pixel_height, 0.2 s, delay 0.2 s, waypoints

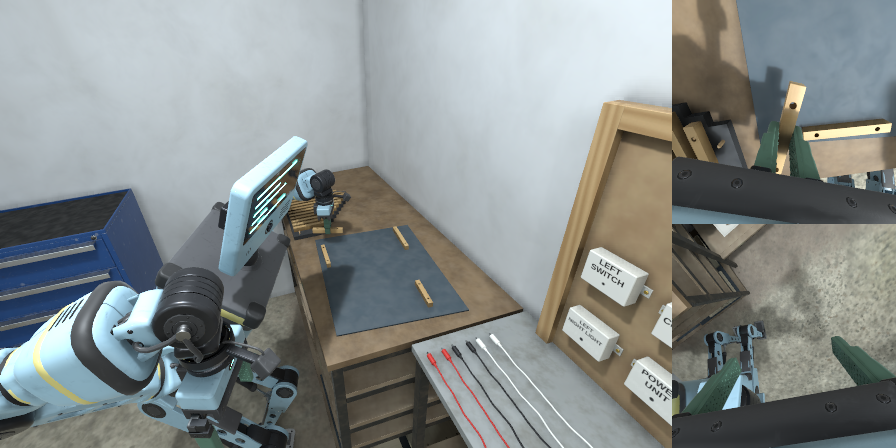R -192 475 296, 0 100 0, -8 0 -100, 110. L -88 687 1152, 1 100 0, -14 0 -99, 14. Base. Camera 759, -4 50 87, 100 8 0

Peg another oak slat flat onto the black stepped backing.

R232410284500500500500 L313221072501465500486 B500500500
